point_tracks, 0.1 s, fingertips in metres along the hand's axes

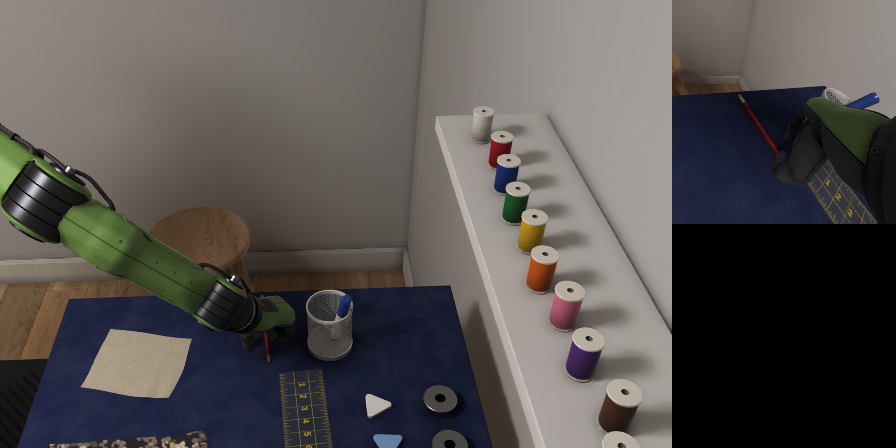R -123 208 1289, -7 72 69, 75 -41 51, 11, tips 18 28 107, 18 65 107, 6 44 74, -10 41 66. Camera 980, 0 -79 -61
0: (266.4, 295.8, 1.207)
1: (258.8, 344.2, 1.281)
2: (273.0, 335.4, 1.297)
3 thumb: (0.018, 0.028, 0.107)
4 index: (0.018, 0.065, 0.107)
5 middle: (0.006, 0.044, 0.074)
6 ring: (-0.010, 0.041, 0.066)

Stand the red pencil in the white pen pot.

0: (266.6, 297.5, 1.208)
1: (258.9, 345.8, 1.282)
2: (273.2, 336.9, 1.299)
